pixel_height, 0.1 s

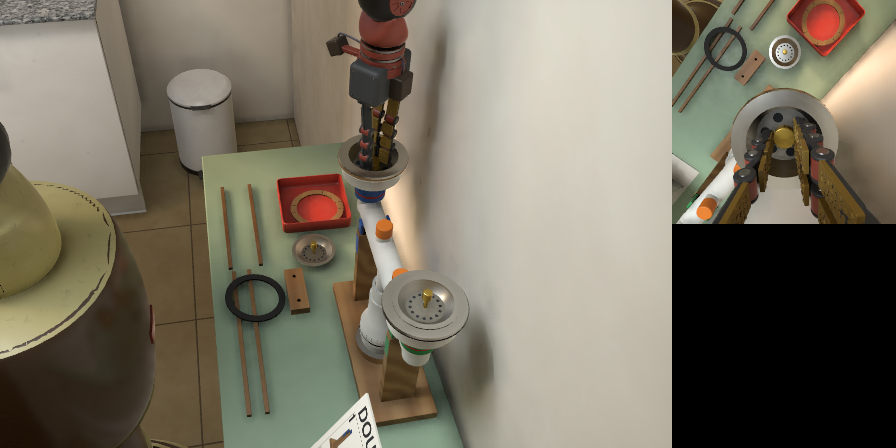R 76 685 837, -1 100 -1, 59 1 81, 22. Camera 1011, 2 71 70, 100 -2 0

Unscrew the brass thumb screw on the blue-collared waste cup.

R372153327500442500492
